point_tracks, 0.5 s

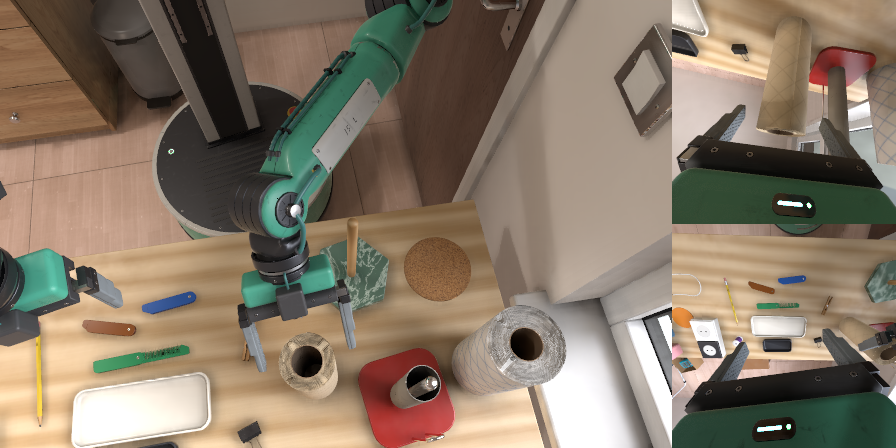R -313 104 561, 2 38 92, 94 -33 11, 110. L -40 166 652, 19 90 39, 97 -23 7, 110. Camera 852, -2 -38 -92
0: (-9.9, 287.0, 0.450)
1: (2.6, 334.4, 0.554)
2: (116.7, 295.0, 0.569)
10: (284.1, 269.8, 0.605)
11: (352.0, 335.7, 0.657)
12: (256.5, 360.4, 0.647)

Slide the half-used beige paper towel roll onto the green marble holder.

0: (-10.2, 286.6, 0.450)
1: (2.3, 334.2, 0.554)
2: (116.5, 294.8, 0.569)
10: (290.7, 295.2, 0.620)
11: (356.5, 357.9, 0.672)
12: (263.1, 382.3, 0.662)
